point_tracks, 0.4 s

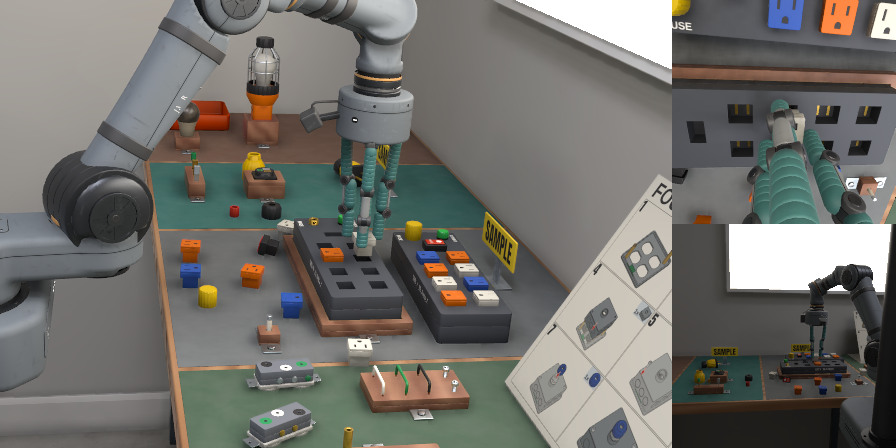R 37 10 1473, -8 94 34, 84 25 -48, 33. Base. Camera 1425, 7 -94 -34
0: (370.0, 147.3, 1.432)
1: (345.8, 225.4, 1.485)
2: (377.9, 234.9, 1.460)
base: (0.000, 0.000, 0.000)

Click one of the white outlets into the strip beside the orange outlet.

0: (368.4, 153.4, 1.434)
1: (349.1, 232.0, 1.486)
2: (373.9, 239.4, 1.466)
